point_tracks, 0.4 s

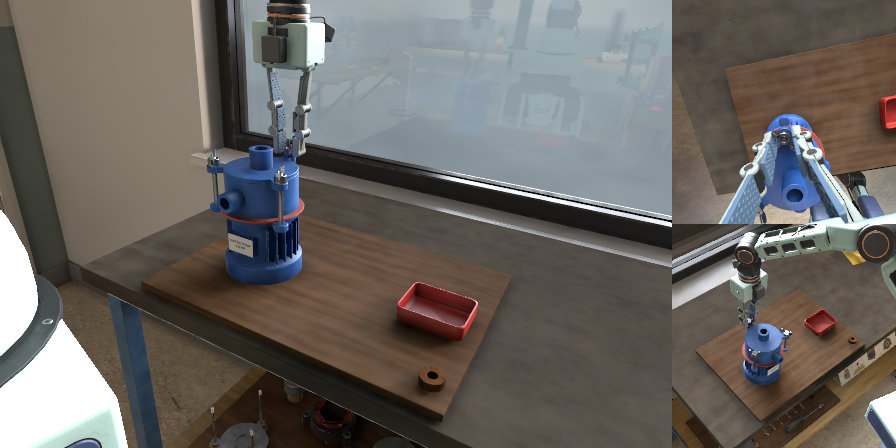R -77 -137 780, -4 90 43, 89 22 -39, 23. Base. Camera 423, 4 -90 -42
0: (287.9, 64.3, 0.728)
1: (277.3, 138.2, 0.788)
2: (299.6, 142.2, 0.772)
base: (0.000, 0.000, 0.000)

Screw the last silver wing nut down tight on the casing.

0: (287.7, 64.2, 0.729)
1: (287.7, 136.6, 0.799)
2: (288.9, 143.7, 0.761)
